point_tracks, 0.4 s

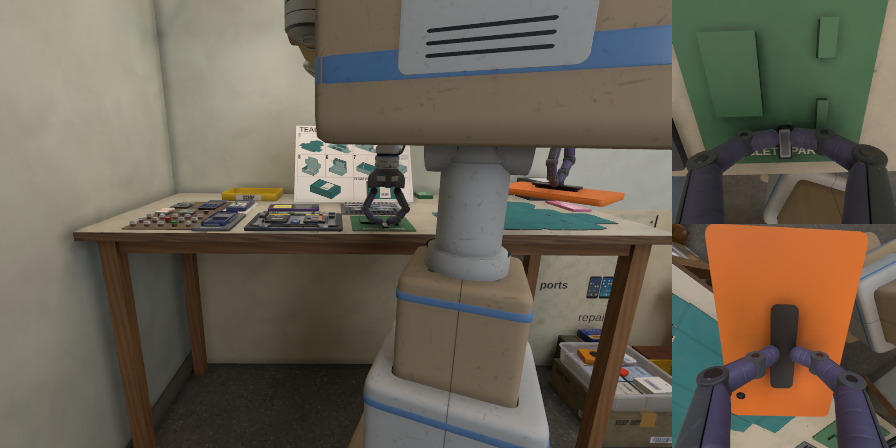R 489 -97 753, -1 97 25, -80 15 -58, 10, tips 0 -13 144, 0 14 145. L 125 3 885, -1 97 25, 100 1 1, 8, tips 0 13 130, 0 -12 130. Base. Camera 1029, 1 -97 -25
0: (566.2, 122.3, 0.723)
1: (559.4, 178.5, 0.762)
2: (553.7, 179.5, 0.744)
3: (0.000, -0.013, 0.144)
4: (0.000, 0.014, 0.145)
10: (385.3, 177.7, 0.855)
11: (388.6, 224.1, 0.885)
12: (377.7, 224.0, 0.885)
13: (0.000, 0.013, 0.130)
14: (0.000, -0.012, 0.130)
base: (0.000, 0.000, 0.000)

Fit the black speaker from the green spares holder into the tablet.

0: (566.3, 122.2, 0.723)
1: (558.5, 178.5, 0.759)
2: (554.7, 179.2, 0.747)
3: (0.000, 0.023, 0.119)
4: (0.000, -0.035, 0.103)
10: (384.4, 171.6, 0.852)
11: (386.1, 218.2, 0.883)
12: (378.4, 218.2, 0.882)
13: (0.000, 0.006, 0.126)
14: (0.000, -0.001, 0.124)
